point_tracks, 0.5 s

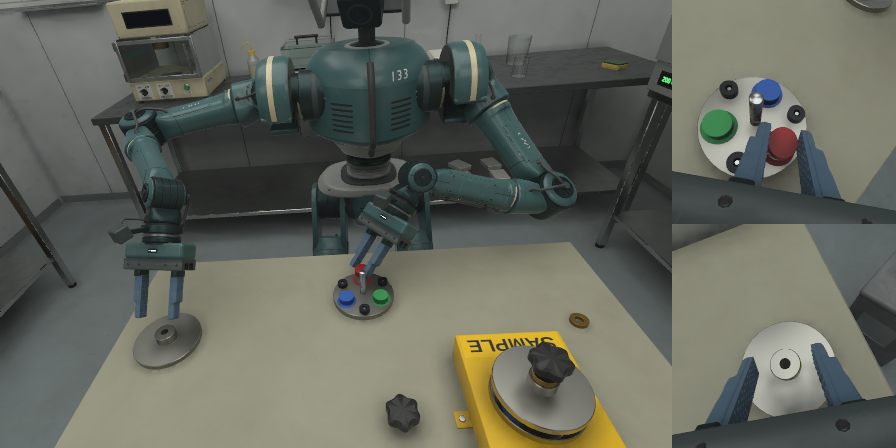R -316 155 667, -2 100 -9, -99 -1 16, 52. L 53 85 758, -51 86 7, -61 -42 67, 26. Base. Camera 552, -8 -82 -57
0: (160.6, 242.5, 0.678)
1: (175.1, 311.3, 0.662)
2: (137.7, 309.4, 0.673)
10: (392.3, 214.0, 0.749)
11: (353.7, 259.6, 0.773)
12: (368.9, 271.1, 0.742)
base: (0.000, 0.000, 0.000)

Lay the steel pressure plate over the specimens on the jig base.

0: (167.5, 262.4, 0.692)
1: (181.4, 330.3, 0.675)
2: (144.6, 328.1, 0.686)
10: (392.5, 220.9, 0.757)
11: (354.8, 266.2, 0.781)
12: (368.8, 276.9, 0.752)
